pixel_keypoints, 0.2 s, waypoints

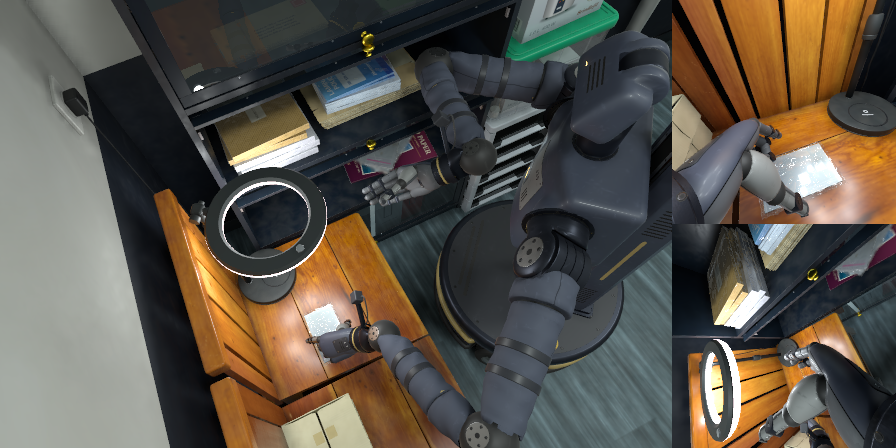R 86 -61 954, -84 54 -7, -21 -21 96, 96, tips 15 -12 123, 21 106 124, 4 106 125, -13 107 122, -28 104 102. L -20 284 1163, -14 3 99, 91 -40 14, 70, tips 15 11 123, 15 -104 124, 6 -44 75, -10 -40 66, -21 -40 59. Camera 1552, -9 -48 -87

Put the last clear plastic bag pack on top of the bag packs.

R584413500t500500500i500500500r500500500 L497672526507646524474669523t500501500i500498499m500500500r500500500l500500500
